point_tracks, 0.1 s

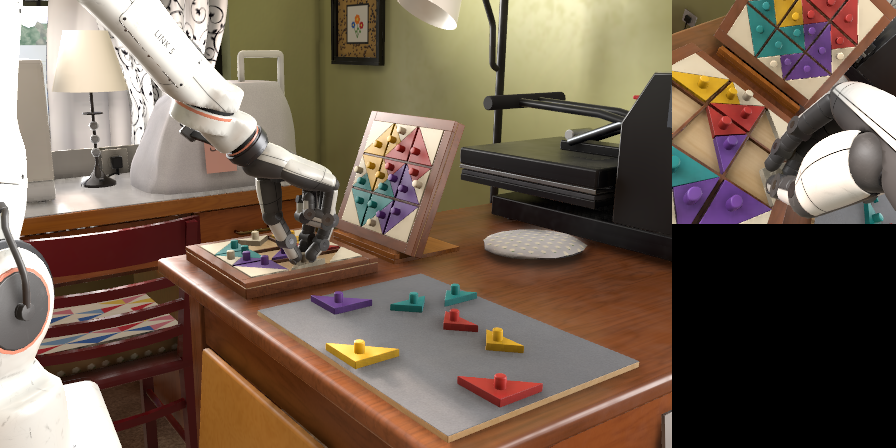R -57 41 1133, 9 95 29, 81 -25 53, 1, tips 22 56 176, 34 79 178, 9 78 178, -14 60 79, -31 60 72. Camera 371, 0 -97 -24
0: (291.1, 176.0, 1.098)
1: (294.0, 250.6, 1.127)
2: (304.9, 247.1, 1.138)
3: (0.022, 0.056, 0.176)
4: (0.034, 0.079, 0.178)
5: (0.009, 0.078, 0.178)
6: (-0.014, 0.060, 0.079)
7: (-0.031, 0.060, 0.072)

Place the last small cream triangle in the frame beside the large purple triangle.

0: (295.9, 176.8, 1.101)
1: (295.5, 251.6, 1.128)
2: (306.0, 248.9, 1.139)
3: (0.022, 0.065, 0.173)
4: (0.033, 0.075, 0.176)
5: (0.009, 0.075, 0.176)
6: (-0.014, 0.061, 0.079)
